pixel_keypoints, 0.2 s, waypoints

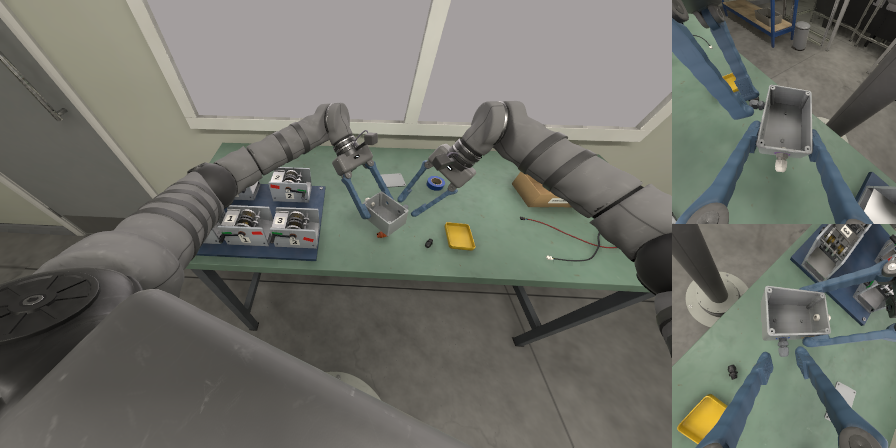R 201 -54 634, -47 57 67, -64 -74 19, 36. L 111 -49 640, 48 87 14, -80 50 -34, 69. Camera 571, 0 -63 -77

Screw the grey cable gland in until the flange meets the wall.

R617423525583481487570456467 L518419507530485537553462490
